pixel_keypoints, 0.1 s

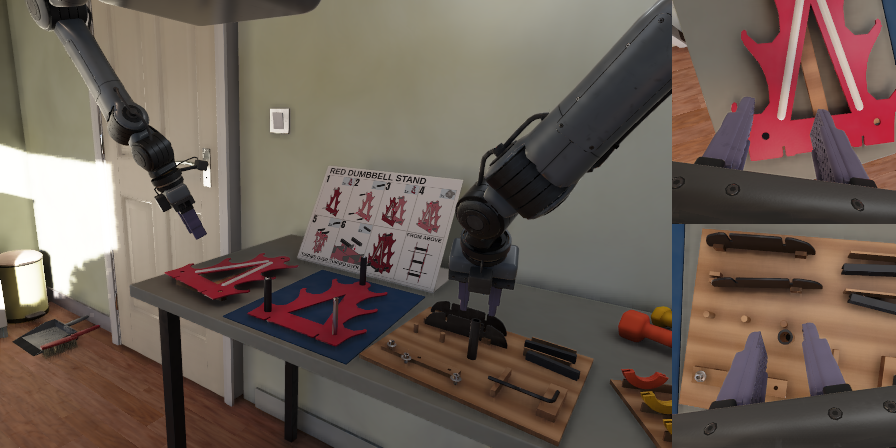R 238 131 715, 15 74 65, 93 12 -35, 34. L -342 14 1047, 33 84 43, 52 22 -83, 52. Base. Camera 400, 4 -97 -24

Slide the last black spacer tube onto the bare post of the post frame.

R645544502623613502657622502 L336443500
